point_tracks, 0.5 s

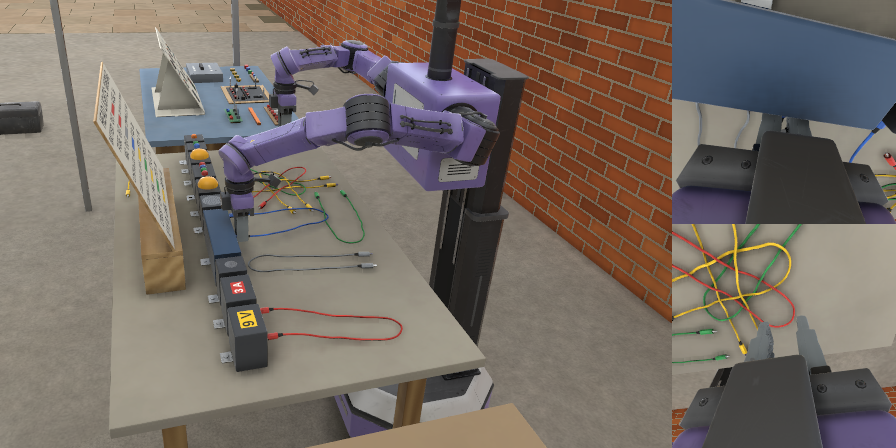R -160 -289 1835, -5 88 47, -31 -46 83, 30. L -233 26 1461, -5 88 47, -30 -46 83, 11. Base. Camera 1569, 5 -88 -47
0: (284.0, 91.8, 1.779)
1: (285.4, 132.6, 1.814)
2: (281.6, 127.2, 1.856)
10: (239.2, 189.6, 1.404)
11: (239.6, 230.7, 1.474)
12: (241.7, 236.7, 1.448)
base: (0.000, 0.000, 0.000)

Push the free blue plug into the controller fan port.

0: (283.9, 91.8, 1.779)
1: (285.3, 132.6, 1.814)
2: (281.6, 127.3, 1.856)
10: (234.5, 189.7, 1.401)
11: (235.1, 232.0, 1.466)
12: (236.5, 235.9, 1.449)
